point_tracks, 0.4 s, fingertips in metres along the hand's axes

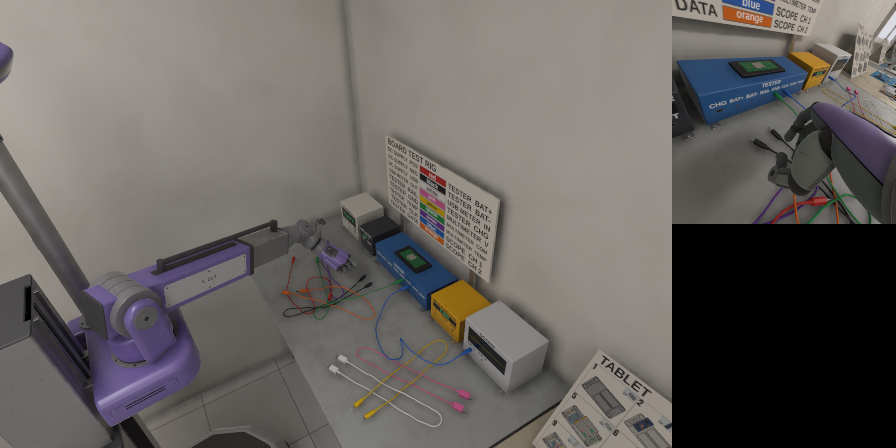R 40 157 1547, 31 57 76, 81 25 -53, 6, tips 18 30 104, 18 65 105, 6 36 87, -8 31 78, -18 32 70. Base. Camera 1098, -12 -81 -57
0: (335.5, 248.5, 1.456)
1: (342.9, 264.7, 1.553)
2: (348.7, 266.9, 1.540)
3 thumb: (0.018, 0.030, 0.104)
4 index: (0.018, 0.065, 0.105)
5 middle: (0.006, 0.036, 0.087)
6 ring: (-0.008, 0.031, 0.078)
7 little: (-0.018, 0.032, 0.070)
base: (0.000, 0.000, 0.000)

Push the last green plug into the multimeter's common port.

0: (318.3, 237.7, 1.528)
1: (320.4, 255.2, 1.626)
2: (327.0, 255.0, 1.622)
